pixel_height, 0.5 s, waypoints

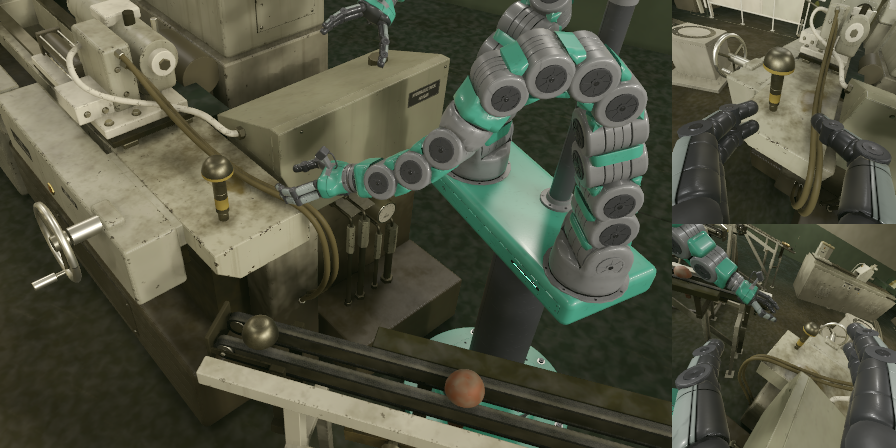R 51 708 1368, -47 35 -81, -86 -41 31, 126, tips 0 -75 146, 12 74 147, -12 74 147. L -85 891 1101, -83 37 41, 40 -11 91, 56, tips 0 38 146, 12 -35 147, -12 -35 147. Camera 1066, 1 68 73, 100 -1 0

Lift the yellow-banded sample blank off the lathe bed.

R353043358500500500500 L257185130515483520501t500499500i500499500m500499500
